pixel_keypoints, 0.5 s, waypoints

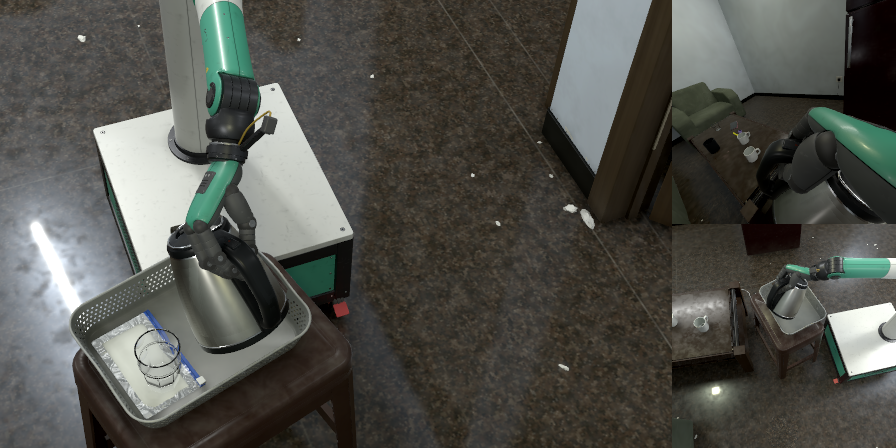R -145 68 1746, 43 87 23, -76 49 -43, 0, tips 21 52 149, 29 67 152, 6 62 152. Camera 2230, 3 -62 -78

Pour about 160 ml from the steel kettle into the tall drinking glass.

R368485473415578472406588471t507520492i500483494m500496498
